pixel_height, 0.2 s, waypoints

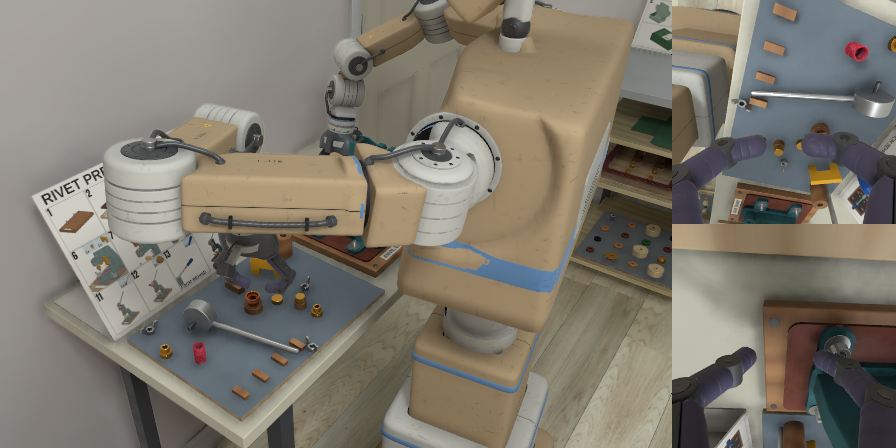R -12 796 1308, -14 97 -20, 80 0 -60, 47, tips 0 -31 146, 0 32 147. L -126 687 830, 5 98 17, -96 0 29, 25, tips 0 21 130, 0 -21 131. Base. Camera 853, 0 56 83, 100 0 0

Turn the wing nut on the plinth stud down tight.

R338190055501500500498t500499500i500498500 L257288166500500500499t500500500i500501500 B500500500
